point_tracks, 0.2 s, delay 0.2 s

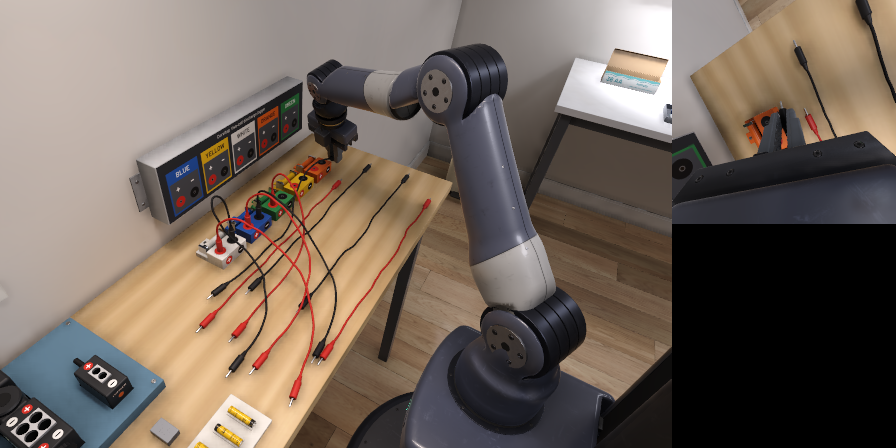R -2 -168 1045, 6 51 86, 76 53 -37, 10. Base. Camera 625, 7 -75 -66
0: (330.7, 118.8, 0.942)
1: (329.3, 151.3, 1.050)
2: (338.7, 157.2, 1.039)
base: (0.000, 0.000, 0.000)

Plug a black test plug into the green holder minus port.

0: (329.1, 114.1, 0.926)
1: (319.9, 155.0, 1.019)
2: (325.5, 159.6, 1.010)
